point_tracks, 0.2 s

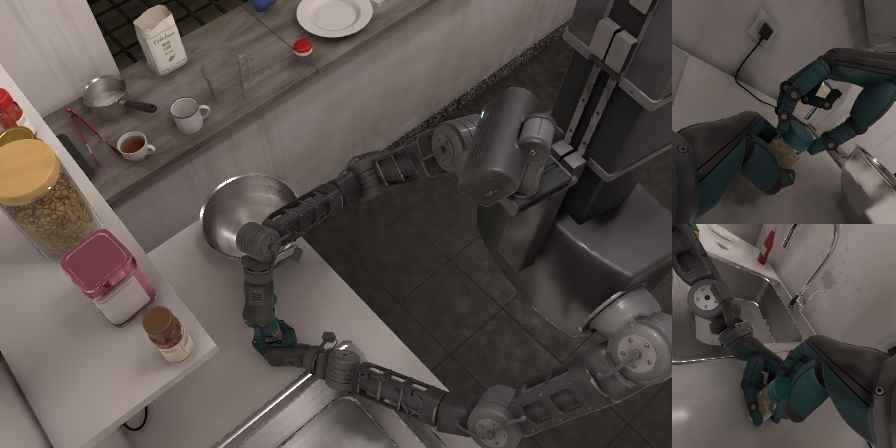R -154 230 1413, 4 53 85, -12 84 -52, 31, tips 16 21 124, 24 66 125, 6 68 125, -10 42 56. L -160 241 1474, -40 -57 72, 90 -39 20, 16, tips 16 -31 122, 22 -60 123, 7 -65 123, -10 -43 56. Base. Camera 1407, -5 -54 -84
0: (260.5, 301.2, 1.311)
1: (269.8, 313.2, 1.426)
2: (266.0, 333.7, 1.399)
3: (0.016, 0.021, 0.124)
4: (0.024, 0.066, 0.125)
5: (0.006, 0.068, 0.125)
6: (-0.010, 0.042, 0.056)
10: (285.2, 360.9, 1.388)
11: (275.0, 321.0, 1.477)
12: (260.9, 327.4, 1.470)
13: (0.016, -0.031, 0.122)
14: (0.022, -0.060, 0.123)
15: (0.007, -0.065, 0.123)
16: (-0.010, -0.043, 0.056)
base: (0.000, 0.000, 0.000)

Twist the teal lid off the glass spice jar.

0: (260.9, 301.1, 1.311)
1: (268.2, 316.2, 1.422)
2: (268.1, 330.7, 1.403)
3: (0.018, 0.051, 0.115)
4: (0.022, 0.050, 0.120)
5: (0.006, 0.053, 0.119)
10: (283.9, 360.5, 1.387)
11: (273.0, 321.6, 1.477)
12: (264.7, 324.9, 1.473)
13: (0.016, -0.062, 0.109)
14: (0.020, -0.044, 0.117)
15: (0.006, -0.050, 0.116)
